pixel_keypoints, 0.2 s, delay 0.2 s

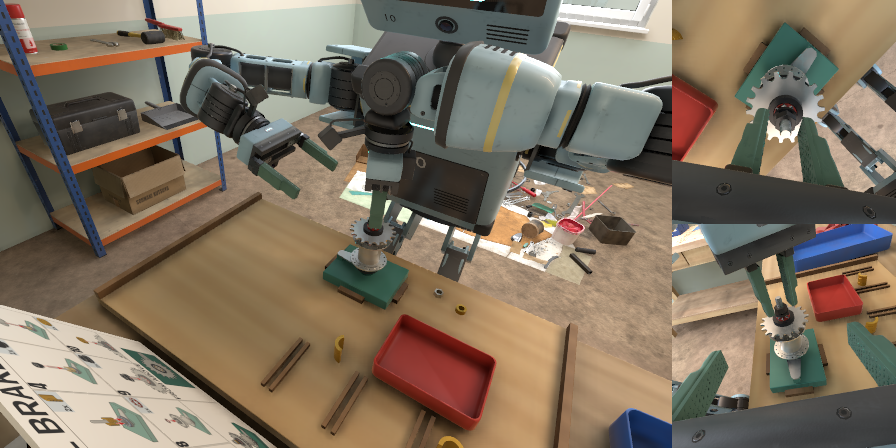R -40 -82 617, 79 60 -15, -51 48 -72, 110. L 66 -16 592, -5 81 59, 13 -58 81, 28. Base. Camera 495, 6 -81 -59

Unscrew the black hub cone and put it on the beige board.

R423369500 L548382501550477487527489515 B500500500
